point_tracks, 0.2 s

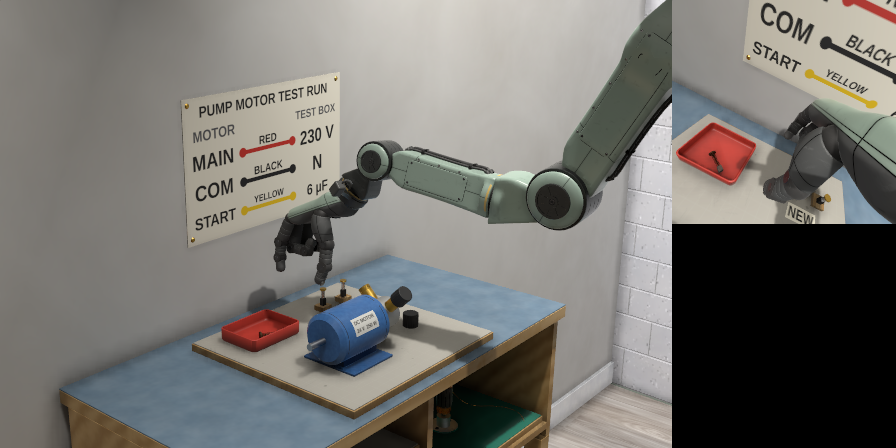R -65 85 1825, -17 98 12, -77 -21 61, 51, tips 20 9 149, 20 106 150, 8 53 90, -13 49 79. Base. Camera 751, 0 -95 -30
0: (311.0, 205.5, 1.811)
1: (314.4, 272.9, 1.804)
2: (286.0, 263.8, 1.847)
3: (0.020, 0.009, 0.149)
4: (0.020, 0.106, 0.150)
5: (0.008, 0.053, 0.090)
6: (-0.013, 0.049, 0.079)
base: (0.000, 0.000, 0.000)

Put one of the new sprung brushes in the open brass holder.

0: (319.5, 202.4, 1.825)
1: (326.6, 267.5, 1.834)
2: (304.1, 260.9, 1.869)
3: (0.020, 0.020, 0.149)
4: (0.020, 0.096, 0.150)
5: (0.008, 0.053, 0.089)
6: (-0.013, 0.049, 0.080)
